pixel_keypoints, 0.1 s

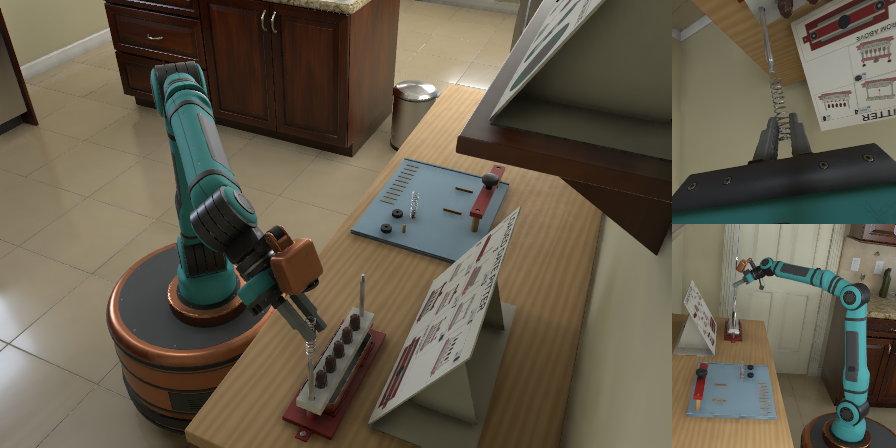R -36 165 938, 63 77 -3, 61 -48 63, 16. Base. Camera 948, 1 -80 -61

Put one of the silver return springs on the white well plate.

R429572504469669506481650502 B500500500
